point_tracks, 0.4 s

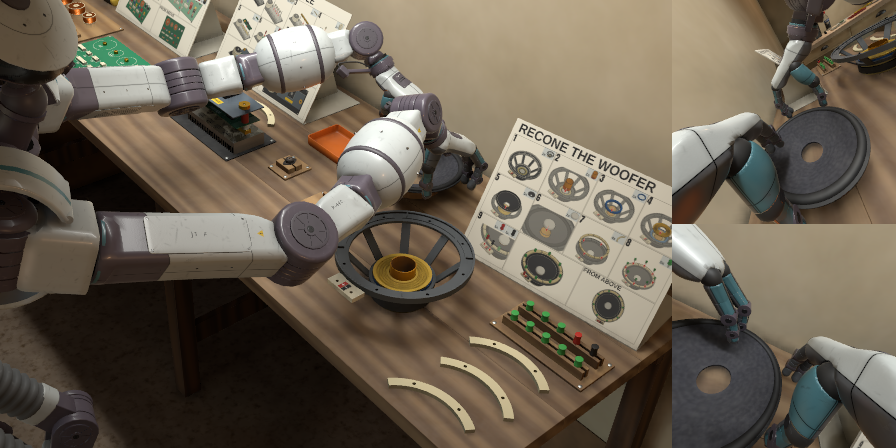R 249 -87 1963, -2 79 61, 89 -27 38, 86, tips 21 4 153, 30 111 154, 6 111 154. L 170 -202 2097, 9 84 53, -83 -23 51, 112, tips 21 8 153, 30 -124 154, 6 -124 154. Base. Camera 1172, 3 -80 -60
0: (452.4, 137.9, 1.890)
1: (426.7, 190.0, 1.943)
2: (466.8, 178.0, 1.983)
3: (0.021, 0.004, 0.153)
4: (0.030, 0.111, 0.154)
5: (0.006, 0.111, 0.154)
10: (403.9, 91.4, 2.033)
11: (382.7, 133.1, 2.131)
12: (431.3, 143.1, 2.064)
13: (0.021, 0.008, 0.153)
14: (0.030, -0.124, 0.154)
15: (0.006, -0.124, 0.154)
base: (0.000, 0.000, 0.000)

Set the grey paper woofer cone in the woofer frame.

0: (449.4, 139.6, 1.900)
1: (424.0, 191.3, 1.954)
2: (463.8, 179.3, 1.993)
3: (0.022, 0.005, 0.154)
4: (0.030, 0.111, 0.155)
10: (406.5, 96.2, 2.029)
11: (385.2, 137.8, 2.127)
12: (433.9, 147.9, 2.060)
15: (0.006, -0.125, 0.154)
